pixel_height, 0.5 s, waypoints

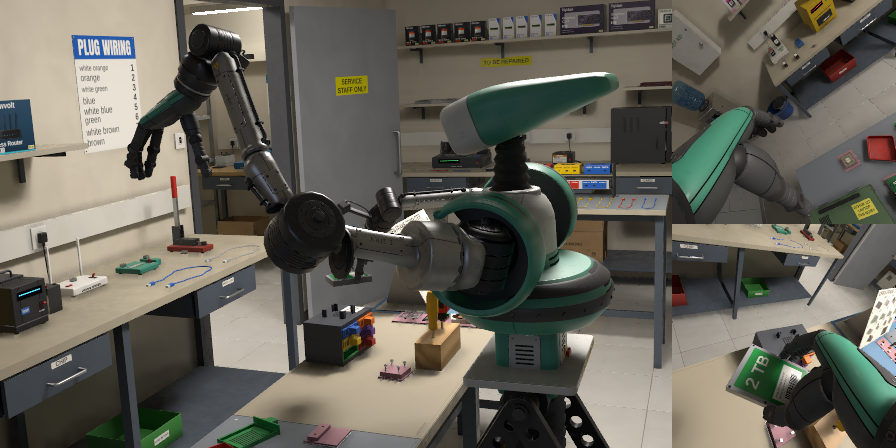R 14 486 1994, -25 97 -6, -28 -1 96, 64, tips 15 8 124, 23 86 125, 6 87 125, -10 43 56, -22 42 51. L -270 138 1343, 0 100 0, 92 0 -40, 96, tips 15 12 123, 21 -106 124, 4 -106 125, -13 -107 122, -28 -104 102. Base. Camera 763, -1 18 98, 100 6 0

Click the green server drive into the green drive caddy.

R318305242499475500486t503539491i498477498m500481497r500499500l501499501 L174170624 B500500500
